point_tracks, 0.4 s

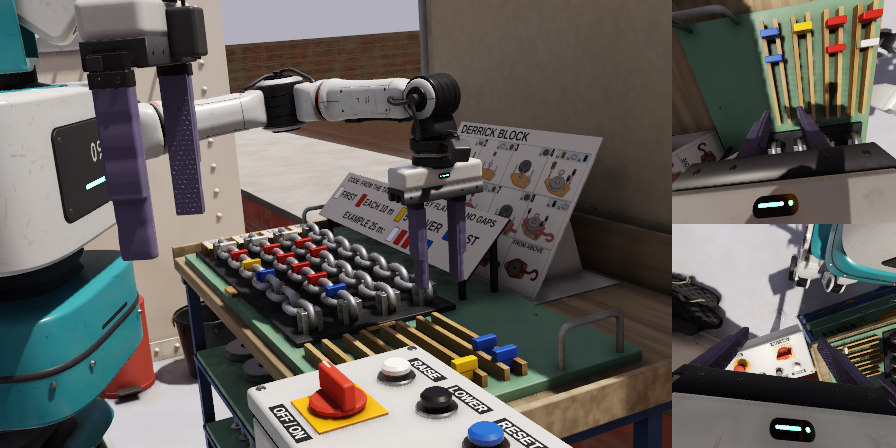R -133 -4 588, 8 97 24, 7 -24 97, 128. L 150 75 1087, 7 97 24, -91 16 -38, 48. Base. Camera 454, -8 -97 -24
0: (144.9, 62.7, 0.560)
1: (135.3, 243.3, 0.516)
2: (189.7, 198.4, 0.660)
10: (435.0, 194.2, 1.059)
11: (418.2, 279.2, 1.075)
12: (458.1, 270.3, 1.100)
base: (0.000, 0.000, 0.000)

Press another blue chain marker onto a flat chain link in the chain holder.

0: (145.0, 63.2, 0.560)
1: (135.3, 243.9, 0.516)
2: (189.8, 198.8, 0.660)
10: (473.6, 213.8, 0.987)
11: (455.6, 304.7, 1.003)
12: (497.3, 294.4, 1.028)
